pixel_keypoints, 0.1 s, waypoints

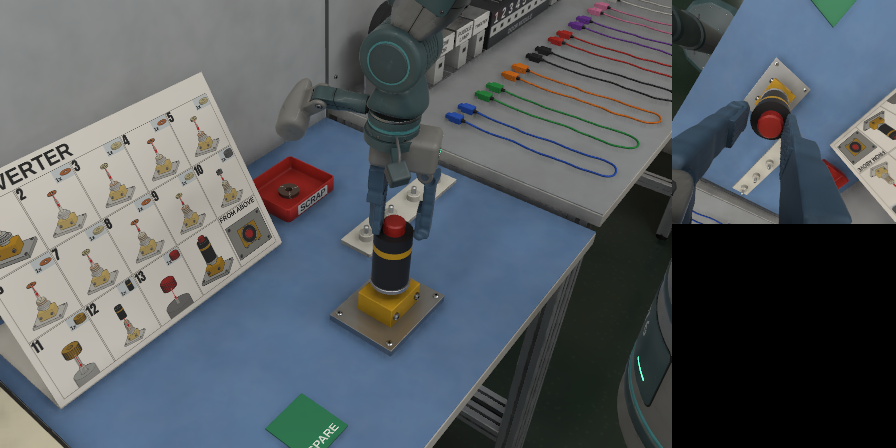R 62 -3 915, -4 76 65, -97 -20 17, 44. Base. Camera 748, 1 -77 -64

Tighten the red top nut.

R555386499559499503531495493 B501500500
